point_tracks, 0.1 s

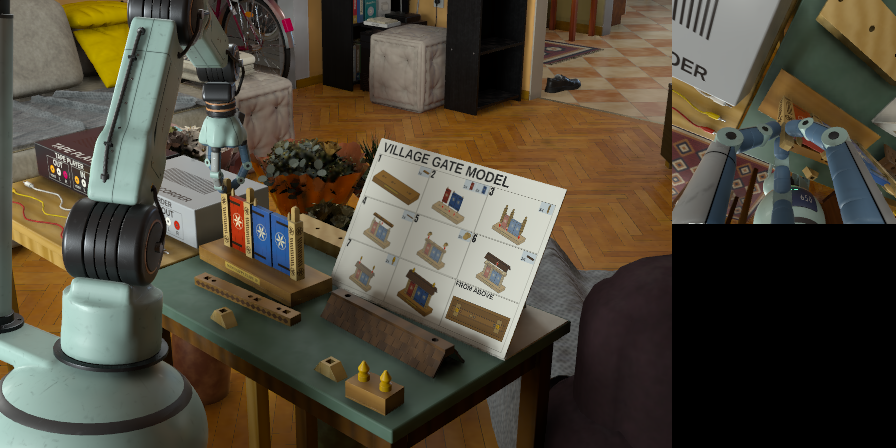R -222 -78 1905, 2 92 38, 70 26 -66, 9, tips 0 -13 145, 11 4 145, -12 4 145. Base. Camera 812, -1 -92 -38
0: (221.5, 127.4, 1.859)
1: (220.9, 182.6, 1.915)
2: (229.8, 186.0, 1.895)
3: (0.000, -0.013, 0.145)
4: (0.011, 0.004, 0.145)
5: (-0.012, 0.004, 0.145)
base: (0.000, 0.000, 0.000)

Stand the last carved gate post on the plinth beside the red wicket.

0: (221.9, 132.8, 1.864)
1: (221.4, 188.0, 1.918)
2: (229.5, 191.1, 1.901)
3: (0.000, -0.013, 0.146)
4: (0.009, 0.005, 0.145)
5: (-0.009, 0.005, 0.145)
